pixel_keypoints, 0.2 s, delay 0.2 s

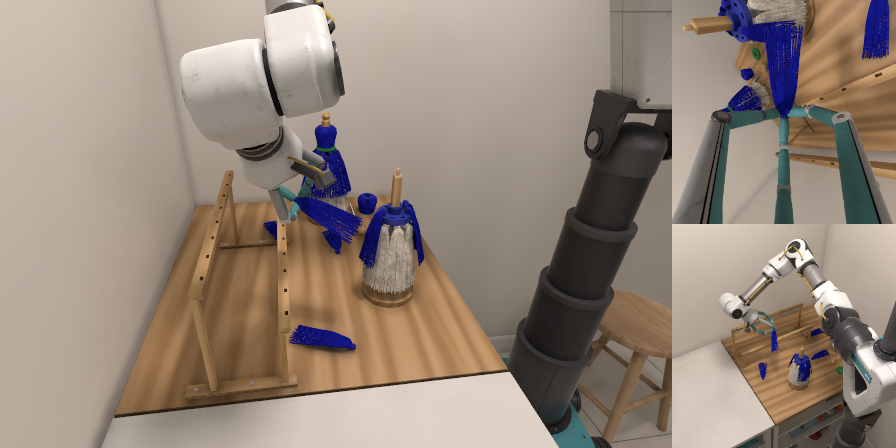R -67 -41 627, 10 27 96, -85 52 -6, 7, tips 0 -11 198, 10 5 199, -6 4 198. Base. Camera 518, 1 -87 -49

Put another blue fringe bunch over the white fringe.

R501436517519461513507459522t500509497i489490495m508495497
